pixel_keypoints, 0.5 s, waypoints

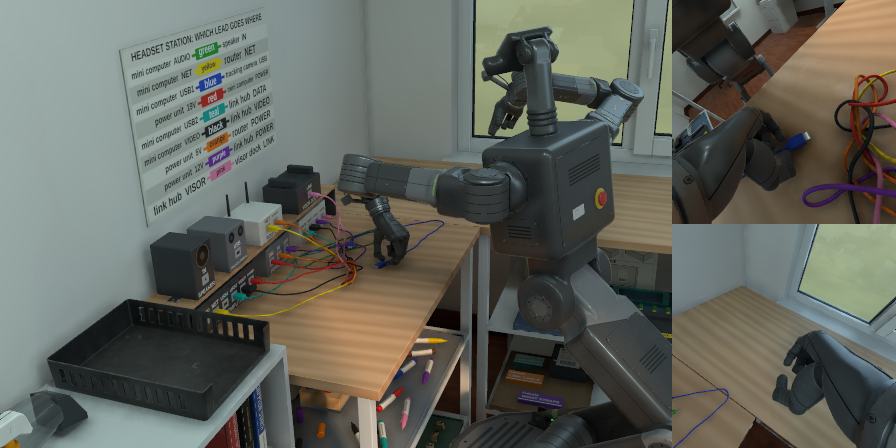R 439 -256 2245, -35 83 43, 20 -39 90, 6, tips 18 32 107, 18 63 107, 7 44 74, -10 40 66, -21 39 59. L 137 108 2107, -7 96 27, -68 -24 69, 6, tips 18 -32 106, 18 -63 108, 7 -43 74, -10 -40 66, -21 -39 59. Base. Camera 907, -6 -92 -38

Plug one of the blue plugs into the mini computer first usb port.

R670309500652366501652363498t500499500i500500500m500500500r500500500l501500500 L554496501547559499552561502t500496500i501505500m500500500r500500500l500500499 B500500500
